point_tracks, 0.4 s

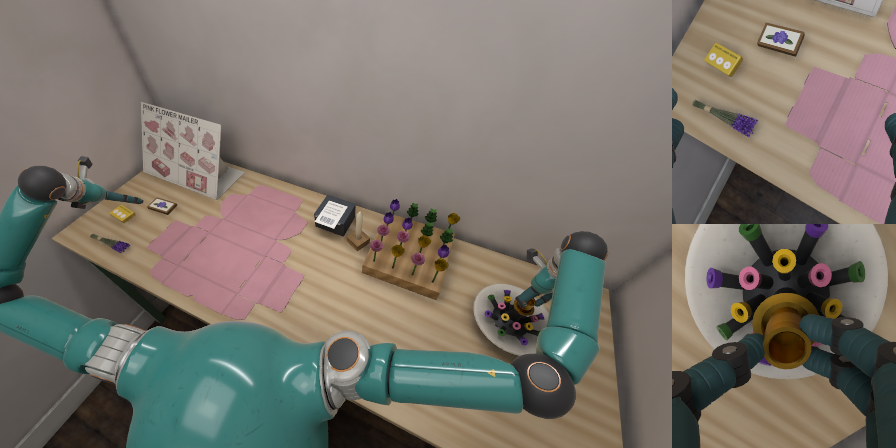R 506 201 801, 1 64 77, 94 -27 21, 20, tips 0 -19 144, 12 18 146, -12 18 146. L -635 -77 857, -16 2 99, 98 15 15, 126, tips 0 75 145, 12 -74 147, -12 -74 147. Base. Camera 898, -2 -64 -76
0: (552.9, 276.6, 0.710)
1: (522.3, 302.4, 0.797)
2: (534.5, 297.6, 0.806)
3: (0.000, -0.019, 0.144)
4: (0.012, 0.018, 0.146)
5: (-0.012, 0.018, 0.146)
10: (79.4, 189.9, 0.739)
11: (136.1, 199.8, 0.869)
12: (79.2, 191.2, 0.846)
13: (0.000, 0.075, 0.145)
14: (0.012, -0.074, 0.147)
15: (-0.012, -0.074, 0.147)
base: (0.000, 0.000, 0.000)

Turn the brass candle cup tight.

0: (553.6, 276.4, 0.709)
1: (524.3, 297.3, 0.805)
2: (534.3, 302.3, 0.796)
3: (0.000, 0.005, 0.133)
4: (0.012, -0.001, 0.138)
5: (-0.012, 0.002, 0.139)
10: (79.5, 190.0, 0.739)
11: (136.1, 199.9, 0.869)
12: (79.2, 191.3, 0.846)
